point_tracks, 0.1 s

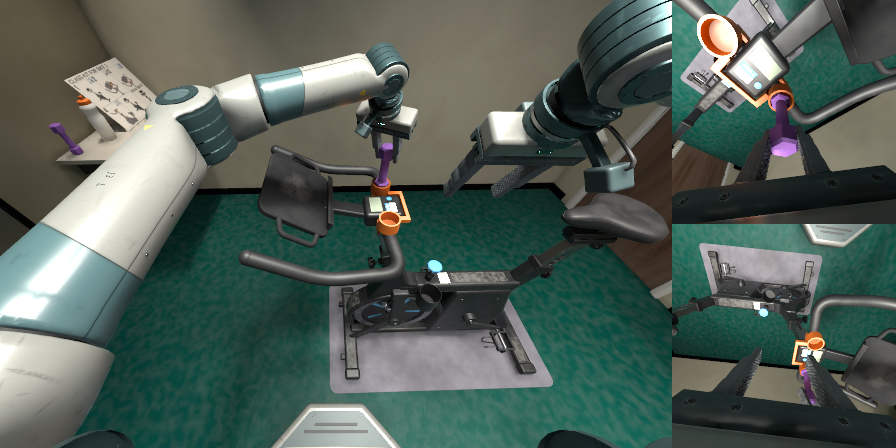R 249 -63 439, 1 30 95, -100 -2 2, 77. L 144 -193 680, 22 32 92, -87 -37 33, 40. Base. Head 0 47. Camera 1506, 0 -68 -73
0: (520.5, 148.9, 0.324)
1: (500.0, 188.8, 0.438)
2: (445.7, 188.0, 0.440)
10: (385.5, 124.2, 0.569)
11: (376.6, 151.3, 0.690)
12: (396.6, 157.1, 0.670)
base: (0.000, 0.000, 0.000)
head: (0.000, 0.820)

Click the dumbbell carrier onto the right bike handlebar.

0: (520.6, 149.0, 0.324)
1: (500.0, 188.9, 0.438)
2: (445.8, 188.1, 0.439)
10: (385.6, 124.2, 0.570)
11: (372.0, 149.9, 0.695)
12: (401.7, 158.6, 0.666)
